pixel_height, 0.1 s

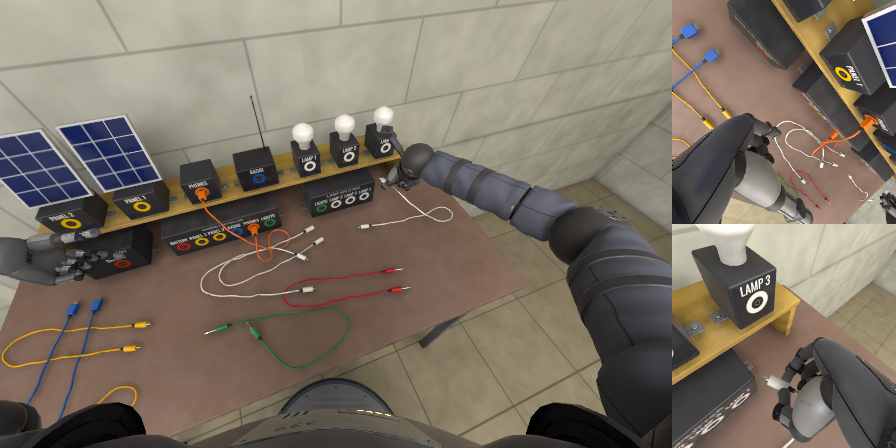R 153 553 567, -44 89 15, 65 20 73, 0, tips 16 35 105, 18 56 108, 7 45 62, -10 43 56, -22 42 50. L -445 424 268, 91 25 34, 31 -94 -14, 71, tips 15 12 123, 15 -104 124, 6 -44 74, -10 -40 66, -21 -39 60. Base. Head 0 53. Camera 655, 0 80 61, 100 0 0

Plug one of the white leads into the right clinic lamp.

R388177119496517504499t504520488i505480485m500499501r500499501l500500500 L105245231500500500501t500500500i500498500m500500500r500500500l500500500 B500500500
